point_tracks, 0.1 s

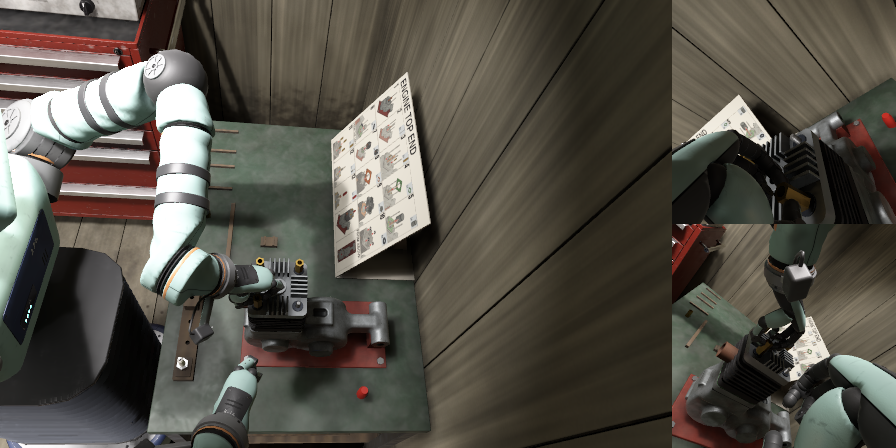R -132 239 678, -6 34 94, 37 -87 33, 14, tips 14 20 91, 14 58 92, 6 36 62. L -130 126 791, -9 50 86, -90 33 -28, 5, tips 14 -26 91, 15 -52 92, 5 -36 62. Base. Camera 1797, 13 -51 -85
0: (229.4, 390.5, 0.565)
1: (236.9, 402.7, 0.672)
2: (247.3, 379.1, 0.684)
3: (0.014, 0.020, 0.091)
4: (0.014, 0.058, 0.092)
5: (0.006, 0.036, 0.062)
10: (252.6, 268.6, 0.687)
11: (249.9, 301.4, 0.787)
12: (264.0, 295.8, 0.794)
13: (0.014, -0.026, 0.091)
14: (0.015, -0.052, 0.092)
15: (0.005, -0.036, 0.062)
base: (0.000, 0.000, 0.000)

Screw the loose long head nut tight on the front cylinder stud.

0: (229.6, 390.4, 0.565)
1: (237.1, 402.6, 0.672)
2: (247.4, 379.1, 0.684)
10: (253.2, 270.4, 0.687)
11: (251.2, 304.2, 0.786)
12: (261.0, 292.6, 0.797)
13: (0.014, -0.023, 0.090)
14: (0.015, -0.047, 0.092)
15: (0.005, -0.036, 0.061)
